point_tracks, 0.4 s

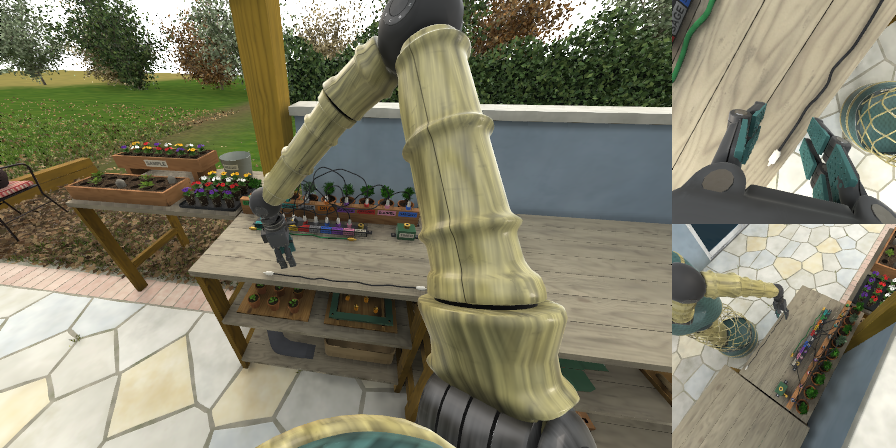R -166 110 773, 12 73 67, 16 65 -74, 56. Base. Head -36 35. Camera 615, 0 -82 -57
0: (276.6, 230.2, 0.692)
1: (286.7, 246.8, 0.801)
2: (286.8, 263.6, 0.744)
base: (0.000, 0.000, 0.000)
head: (-0.626, 0.610)

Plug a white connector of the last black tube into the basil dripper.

0: (271.7, 231.1, 0.695)
1: (282.3, 249.3, 0.800)
2: (278.7, 265.9, 0.741)
